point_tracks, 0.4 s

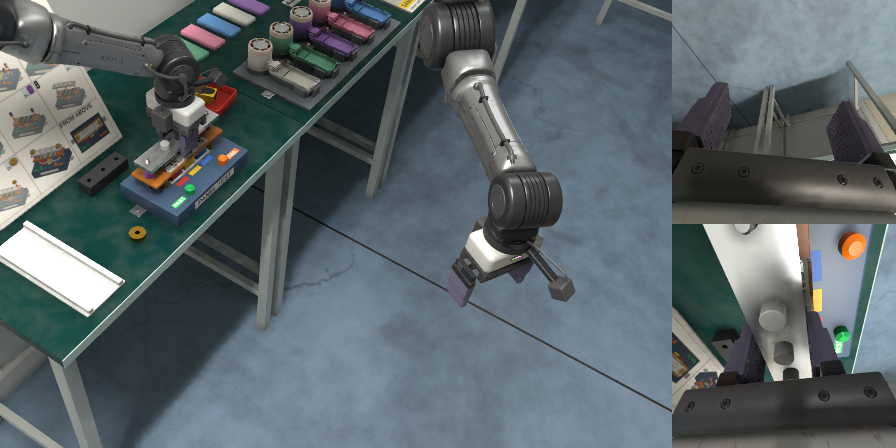R -294 -157 1330, -12 65 75, 85 46 -27, 40. L 221 83 1043, -12 65 75, -87 29 -39, 94. Base. Camera 1022, 12 -65 -75
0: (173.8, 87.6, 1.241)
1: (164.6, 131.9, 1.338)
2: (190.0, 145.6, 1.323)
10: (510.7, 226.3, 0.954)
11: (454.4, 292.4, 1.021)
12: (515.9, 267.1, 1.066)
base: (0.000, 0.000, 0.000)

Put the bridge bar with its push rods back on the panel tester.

0: (173.6, 89.4, 1.243)
1: (167.1, 134.8, 1.340)
2: (187.3, 145.7, 1.327)
10: (510.7, 226.2, 0.954)
11: (454.5, 292.3, 1.021)
12: (515.9, 266.9, 1.066)
